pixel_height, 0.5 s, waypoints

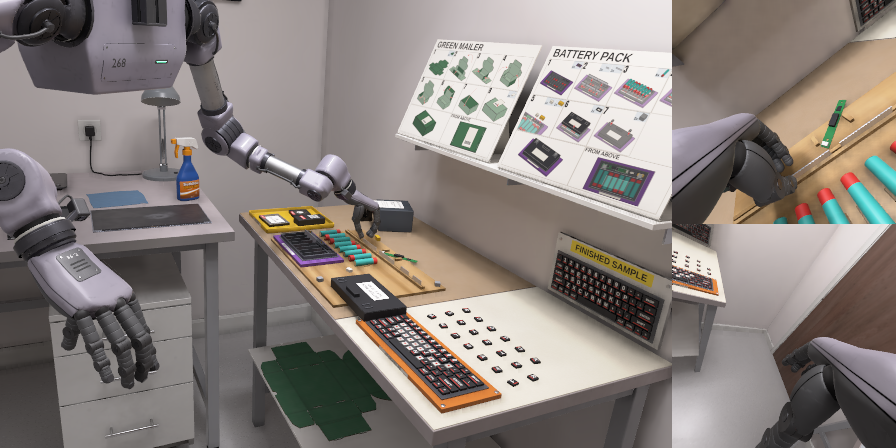R -253 377 591, 0 100 0, 92 0 -38, 96, tips 15 -12 123, 26 105 124, 5 106 125, -16 106 122, -40 102 103. L 120 543 1554, 6 100 2, -91 7 -41, 13, tips 15 -33 124, 22 -61 126, 5 -61 125, -11 -40 66, -27 -38 59. Base. Camera 593, 2 32 95, 100 -6 0

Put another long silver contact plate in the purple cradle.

R105352216500500500500 L366239029500500500500t500499500i500500500r500500500l500500500 B500500500
